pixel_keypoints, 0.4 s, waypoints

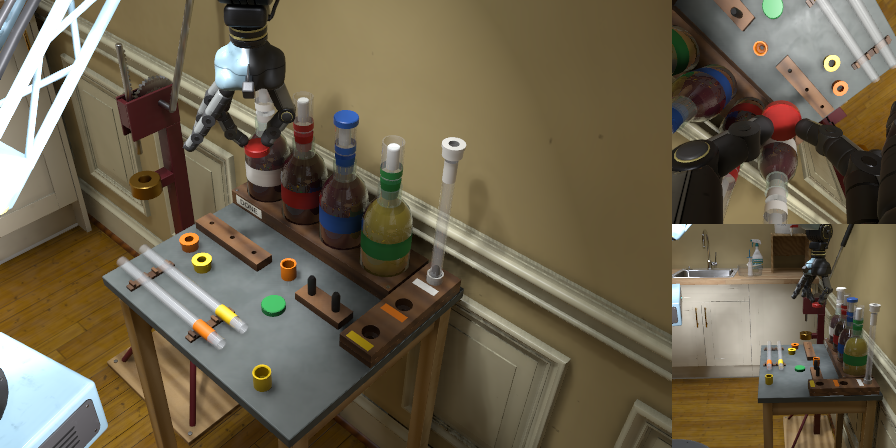R -141 -154 1217, -2 77 64, -100 -1 -2, 20, tips 0 -23 176, 30 107 171, 0 21 178, -30 100 174. Camera 935, 1 -77 -63

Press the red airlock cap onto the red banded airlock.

R453187518461283517447283517t500515494i500497501m500476490r500495503
